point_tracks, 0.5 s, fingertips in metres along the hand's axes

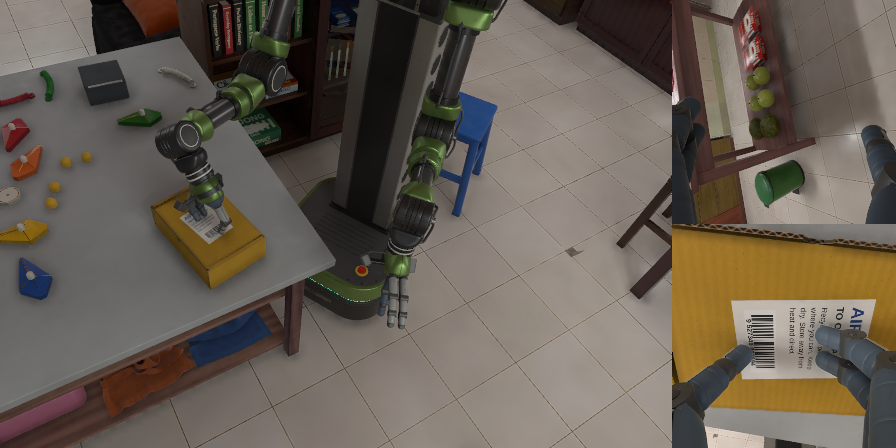R -307 -7 1315, -10 62 78, -79 -52 32, 52, tips 0 -35 146, 12 34 146, -12 34 146. L 116 201 1182, -16 99 -3, -12 1 99, 126, tips 0 75 145, 12 -74 146, -12 -74 147. Base. Camera 1886, 9 -63 -77
0: (205.1, 187.2, 1.221)
1: (220.2, 227.8, 1.303)
2: (199.1, 212.6, 1.326)
3 thumb: (0.000, -0.035, 0.146)
4 index: (0.012, 0.034, 0.146)
5 middle: (-0.012, 0.034, 0.146)
10: (396.2, 260.5, 1.185)
11: (380.7, 309.3, 1.255)
12: (395.5, 320.2, 1.110)
13 thumb: (0.000, 0.075, 0.145)
14 index: (0.012, -0.074, 0.146)
15 middle: (-0.012, -0.074, 0.147)
base: (0.000, 0.000, 0.000)

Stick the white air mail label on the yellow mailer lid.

0: (205.9, 190.7, 1.229)
1: (220.8, 230.9, 1.311)
2: (199.9, 215.8, 1.334)
4 index: (0.012, 0.034, 0.147)
5 middle: (-0.012, 0.033, 0.147)
10: (396.2, 260.4, 1.186)
11: (380.8, 309.2, 1.255)
12: (395.5, 320.0, 1.110)
13 thumb: (0.000, 0.075, 0.146)
14 index: (0.012, -0.073, 0.146)
15 middle: (-0.012, -0.074, 0.146)
